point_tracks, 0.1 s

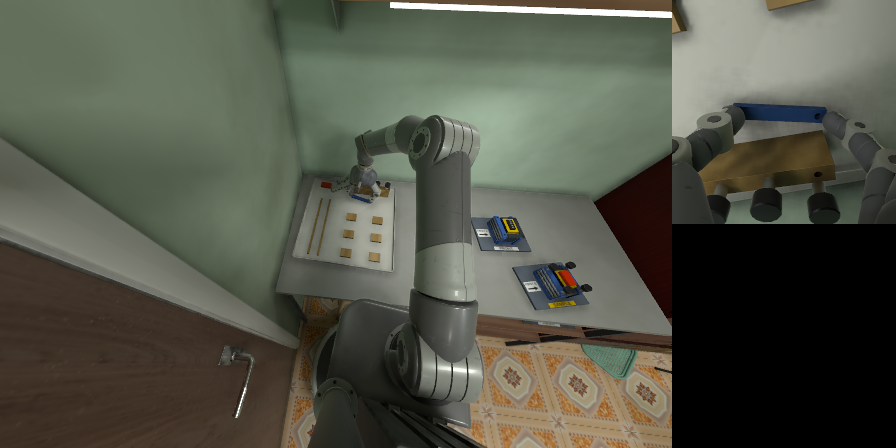R 114 -131 1029, 0 53 85, -92 -34 22, 75, tips 0 -50 176, 30 125 157, 0 48 178, -30 122 160. Base. Camera 835, 0 -53 -85
0: (362.4, 175.8, 0.927)
1: (369.6, 197.7, 1.018)
2: (350.2, 191.3, 1.039)
3: (0.000, -0.050, 0.176)
4: (0.030, 0.125, 0.157)
5: (0.000, 0.048, 0.178)
6: (-0.030, 0.122, 0.160)
base: (0.000, 0.000, 0.000)

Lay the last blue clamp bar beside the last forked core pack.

0: (362.6, 175.7, 0.926)
1: (369.1, 197.4, 1.019)
2: (350.6, 191.3, 1.037)
3: (0.000, -0.046, 0.176)
5: (0.000, 0.044, 0.178)
6: (-0.030, 0.125, 0.157)
